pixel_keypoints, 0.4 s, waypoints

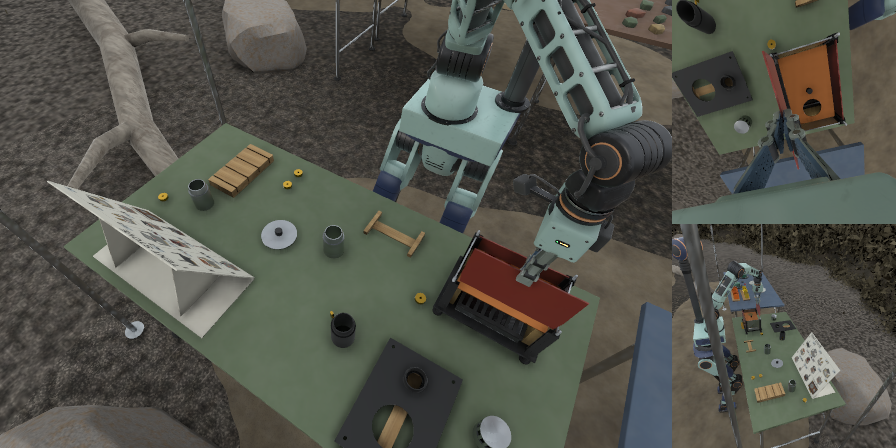R 342 88 655, 1 61 79, 55 -66 50, 2. Base. Camera 866, 0 -60 -80

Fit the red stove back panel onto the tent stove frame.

R702547589674603580677593574 B500500500
